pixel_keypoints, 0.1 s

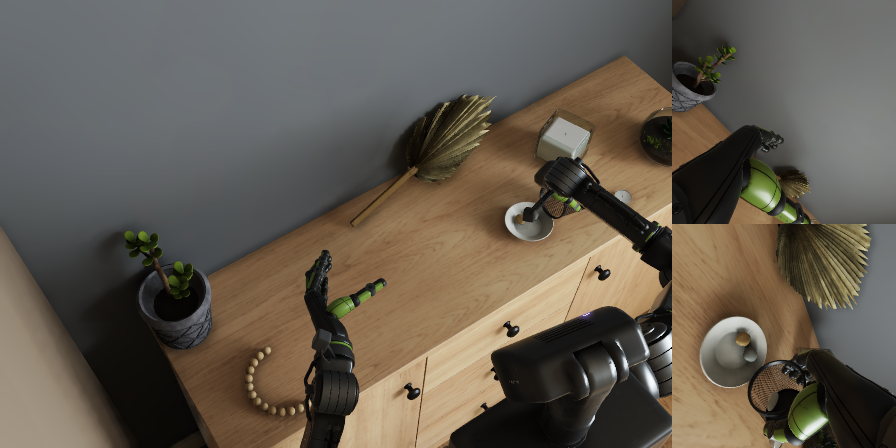R 504 -60 1846, 58 41 71, -46 -56 69, 72, tips 15 5 124, 21 92 125, 4 93 125, -13 89 122, -27 86 110. L 26 80 1418, 58 -69 42, 79 36 -50, 96, tips 15 12 123, 21 -106 124, 4 -106 125, -13 -107 122, -28 -104 102. Camera 2373, -3 -57 -82

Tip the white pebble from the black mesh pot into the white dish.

R703422500736472503714444497t501540492i499476499m500486499r500495500l499503499 L472646500542588500488549500
